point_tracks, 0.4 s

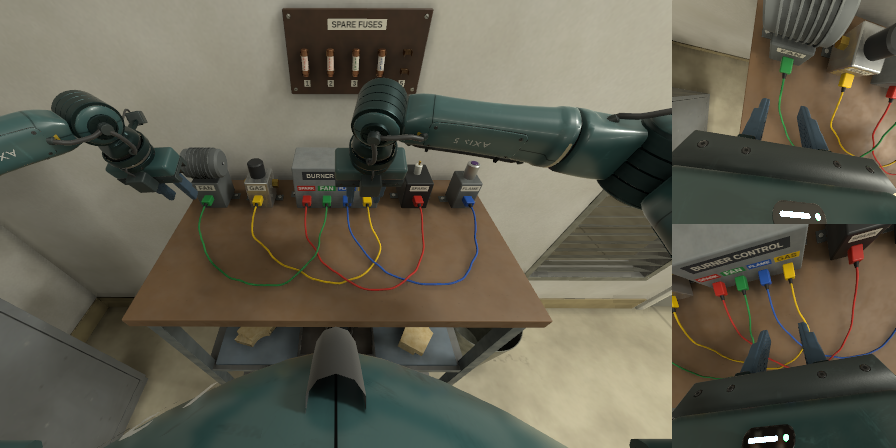R 54 -55 509, 0 38 92, 100 -1 0, 40. L -335 -66 557, 7 40 91, 100 -3 -6, 40. Base. Head 0 46. Camera 477, 0 -70 -72
0: (369.9, 157.6, 0.398)
1: (347.4, 195.2, 0.509)
2: (377.7, 195.0, 0.509)
10: (136.9, 157.1, 0.448)
11: (193.2, 191.8, 0.555)
12: (166.6, 193.0, 0.559)
base: (0.000, 0.000, 0.000)
head: (0.000, 0.798)

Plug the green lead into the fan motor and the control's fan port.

0: (428.7, 159.3, 0.376)
1: (391.9, 198.7, 0.486)
2: (423.7, 198.4, 0.486)
10: (104.1, 154.2, 0.384)
11: (175.0, 194.5, 0.491)
12: (145.0, 195.8, 0.495)
